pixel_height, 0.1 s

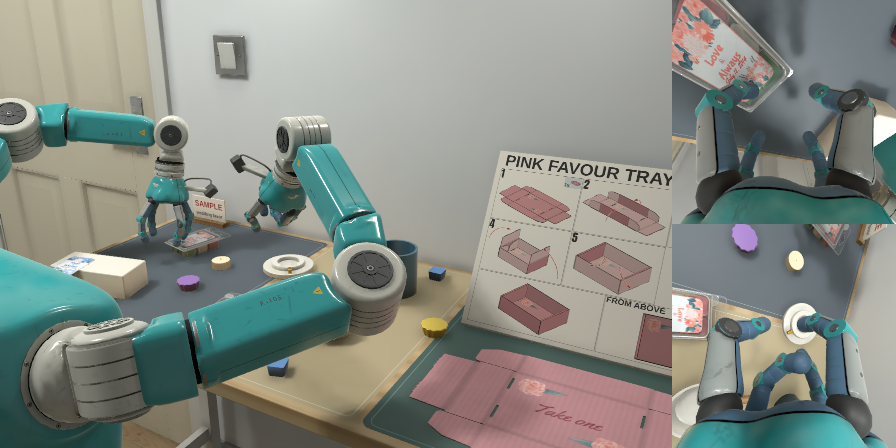R -122 401 1086, -32 83 47, 83 0 56, 43, tips 0 -28 123, 28 0 123, 0 28 123, 17 0 79. L -365 488 1254, -14 98 -13, 72 1 -70, 72, tips 0 43 123, 43 0 123, 0 -43 123, -43 0 123. Base. Camera 540, -1 35 94, 100 2 0

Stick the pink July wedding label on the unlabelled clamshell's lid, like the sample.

R271222138500500500501t500500500i500500501m500500500r500500500 L164239043500500500501t500500500i500500500m500500500r499500500 B500500500
